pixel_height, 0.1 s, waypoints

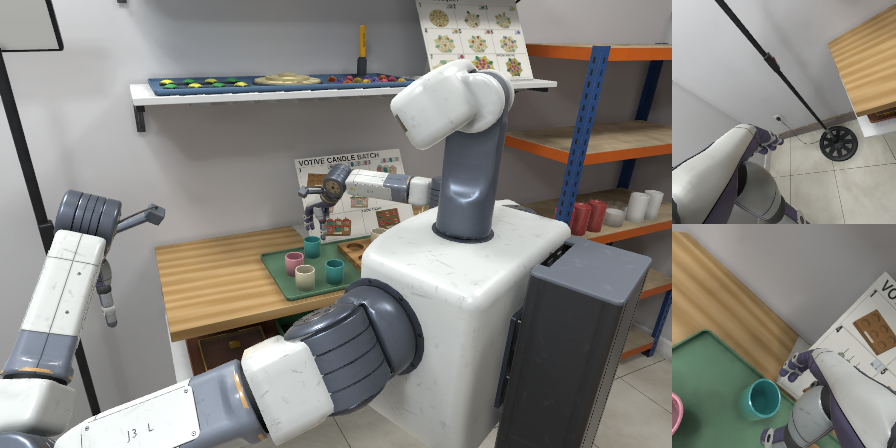R -53 585 1321, 0 100 0, -50 0 86, 70, tips 15 4 125, 24 89 126, 6 89 125, -10 40 66, -21 39 60. L -401 439 663, 0 100 0, 73 0 -68, 96, tips 15 12 123, 21 -106 124, 4 -106 125, -12 -107 122, -28 -104 102. Base. Camera 675, 1 39 92, 100 -2 0

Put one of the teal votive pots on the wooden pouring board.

R312231086500501501501t500500500i500500500m500500500r500500500l500500500 L096305236 B500500500
